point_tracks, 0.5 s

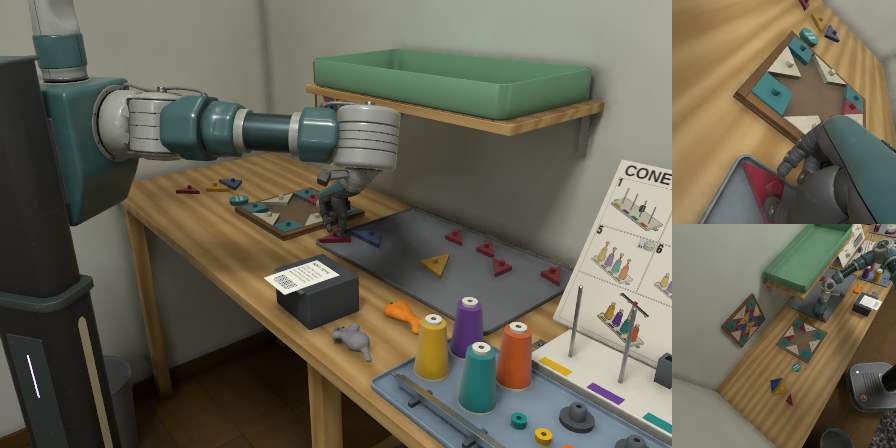R -3 13 1335, 4 92 40, -61 -30 73, 12, tips 15 28 124, 15 66 125, 7 44 74, -10 40 66, -21 39 60. Base. Camera 558, -3 -92 -39
0: (331.5, 179.8, 1.287)
1: (337.7, 230.5, 1.323)
2: (329.4, 226.3, 1.346)
3: (0.015, 0.028, 0.124)
4: (0.015, 0.066, 0.125)
5: (0.007, 0.044, 0.074)
6: (-0.010, 0.040, 0.066)
7: (-0.021, 0.039, 0.060)
base: (0.000, 0.000, 0.000)

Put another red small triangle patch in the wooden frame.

0: (331.5, 179.9, 1.287)
1: (336.3, 229.8, 1.327)
2: (330.8, 227.1, 1.343)
3: (0.015, 0.035, 0.124)
4: (0.016, 0.057, 0.125)
7: (-0.022, 0.039, 0.059)
